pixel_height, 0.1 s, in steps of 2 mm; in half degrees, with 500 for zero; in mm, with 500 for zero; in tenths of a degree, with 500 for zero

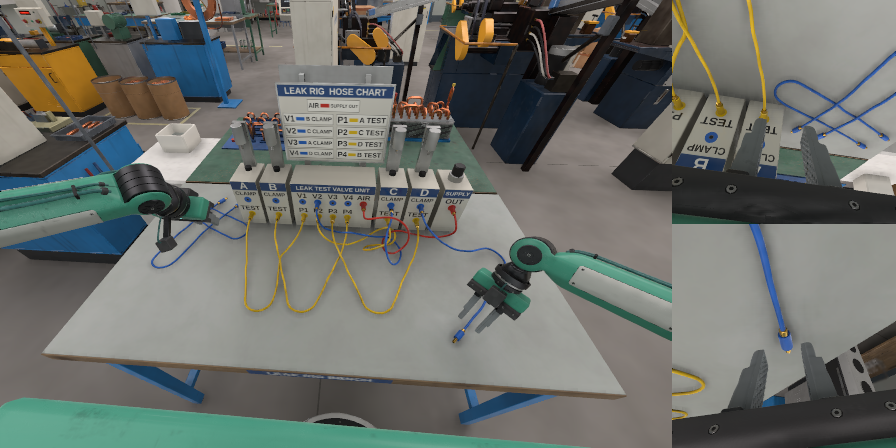R 329 590 254, -39 87 -31, 63 1 -77, 34. L -339 454 463, 4 87 50, -100 0 8, 35. Base. Camera 1461, 0 71 70, 100 0 0

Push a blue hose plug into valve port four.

R469321433 L206219504
